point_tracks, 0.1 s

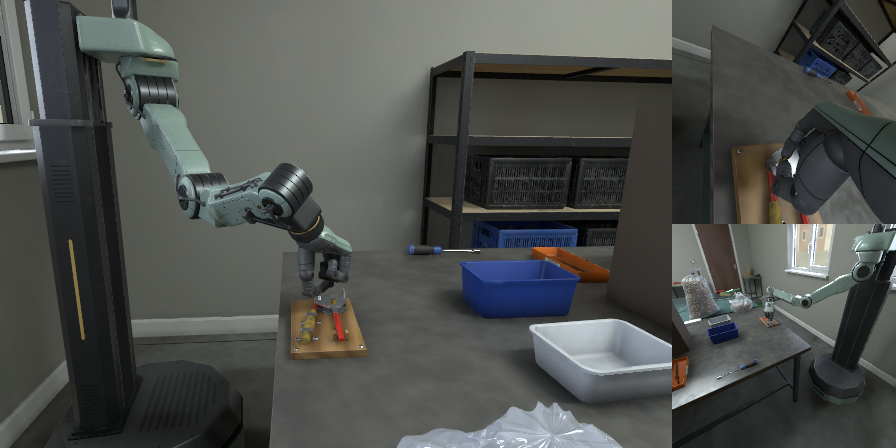R -30 144 826, -1 97 23, 56 -18 81, 0, tips 22 43 128, 25 68 130, 8 54 75, -13 52 67. Base. Camera 361, 1 -98 -22
0: (320.0, 236.7, 0.799)
1: (317.2, 295.6, 0.818)
2: (323.0, 292.4, 0.834)
3: (0.022, 0.043, 0.128)
4: (0.025, 0.068, 0.130)
5: (0.008, 0.054, 0.075)
6: (-0.013, 0.052, 0.067)
base: (0.000, 0.000, 0.000)

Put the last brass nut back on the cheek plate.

0: (320.4, 236.5, 0.800)
1: (317.4, 295.4, 0.819)
2: (323.2, 292.3, 0.835)
3: (0.023, 0.047, 0.127)
4: (0.025, 0.065, 0.129)
6: (-0.013, 0.051, 0.067)
